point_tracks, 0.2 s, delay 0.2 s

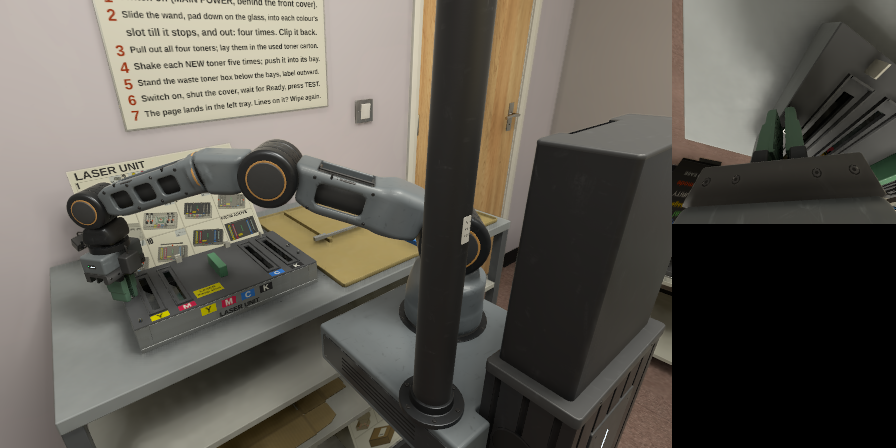R -427 138 770, 4 91 40, 28 -40 88, 8. Base. Camera 495, -4 -91 -40
0: (107.0, 238.1, 0.722)
1: (118.2, 295.4, 0.758)
2: (128.6, 287.8, 0.783)
base: (0.000, 0.000, 0.000)

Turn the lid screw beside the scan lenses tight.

0: (111.3, 235.7, 0.729)
1: (121.9, 290.6, 0.772)
2: (132.6, 287.0, 0.783)
